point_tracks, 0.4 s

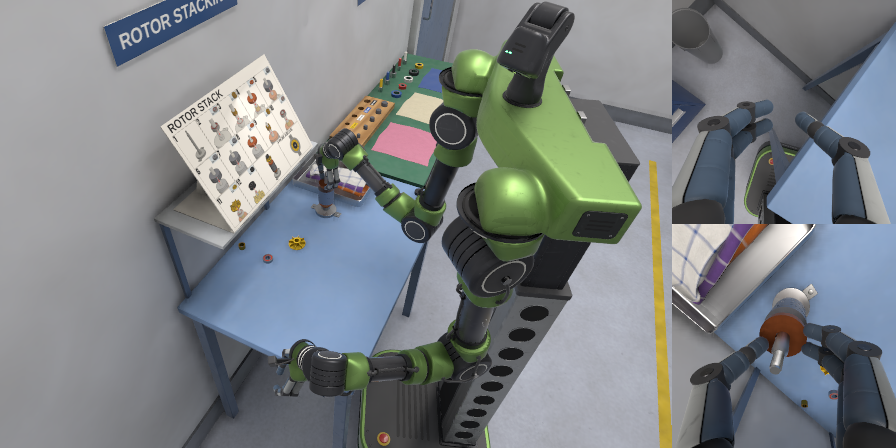R -36 -155 1591, -10 64 76, 49 70 -52, 37, tips 0 -26 144, 12 29 147, -12 27 146. L -134 383 1100, -49 59 64, -13 -78 62, 24, tips 0 21 146, 12 -20 147, -12 -20 146. Base. Camera 1153, 2 -71 -70
0: (327.8, 154.2, 1.499)
1: (321.1, 174.6, 1.605)
2: (328.7, 184.9, 1.576)
3: (0.000, -0.026, 0.144)
4: (0.012, 0.029, 0.147)
5: (-0.012, 0.027, 0.146)
10: (302.0, 358.8, 1.023)
11: (280.1, 369.4, 1.114)
12: (281.1, 387.0, 1.087)
13: (0.000, 0.021, 0.146)
14: (0.012, -0.020, 0.147)
15: (-0.012, -0.020, 0.146)
base: (0.000, 0.000, 0.000)

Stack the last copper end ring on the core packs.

0: (328.0, 156.7, 1.506)
1: (322.3, 178.2, 1.609)
2: (327.8, 185.7, 1.587)
3: (0.000, -0.010, 0.139)
4: (0.012, 0.017, 0.143)
5: (-0.012, 0.016, 0.144)
10: (302.0, 358.7, 1.023)
11: (280.1, 369.2, 1.114)
12: (281.1, 386.9, 1.087)
15: (-0.012, -0.019, 0.146)
